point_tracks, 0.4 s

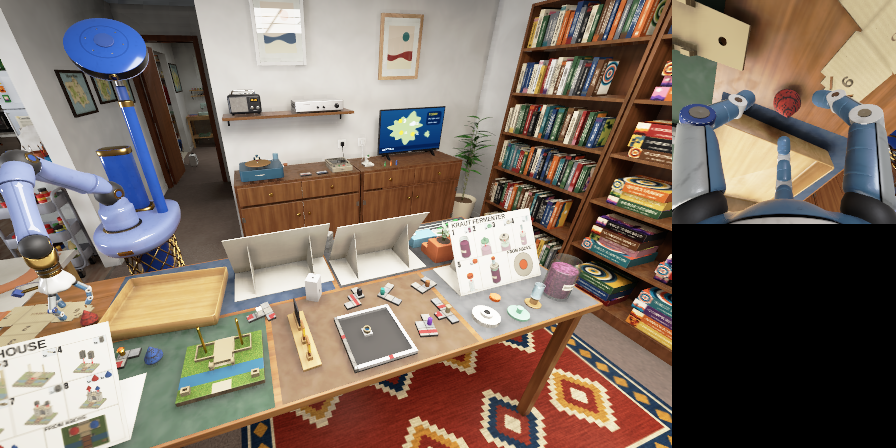R -933 293 986, -1 88 47, -21 -46 86, 73, tips 0 -45 147, 38 22 147, -38 22 146. Base. Camera 801, -2 -88 -47
0: (54.2, 279.1, 0.929)
1: (61.6, 315.9, 0.945)
2: (77.7, 297.0, 1.026)
3: (0.000, -0.045, 0.147)
4: (0.038, 0.022, 0.147)
5: (-0.038, 0.022, 0.146)
base: (0.000, 0.000, 0.000)

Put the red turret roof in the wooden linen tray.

0: (66.9, 278.1, 0.958)
1: (75.4, 313.6, 0.976)
2: (87.7, 295.6, 1.054)
3: (0.000, -0.044, 0.147)
4: (0.038, 0.023, 0.147)
5: (-0.039, 0.022, 0.146)
